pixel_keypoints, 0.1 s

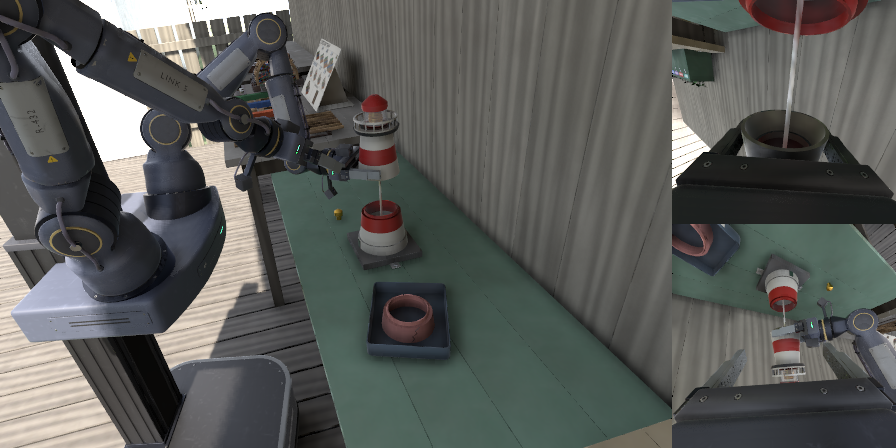R -44 -127 846, 59 17 79, -74 -28 61, 110. L 112 -141 1012, 92 11 -38, 38 -52 77, 96. Base. Camera 661, -10 -85 -52

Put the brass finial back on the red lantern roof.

R435375501501414501456396501 L501417509552408505539436513 B500500500
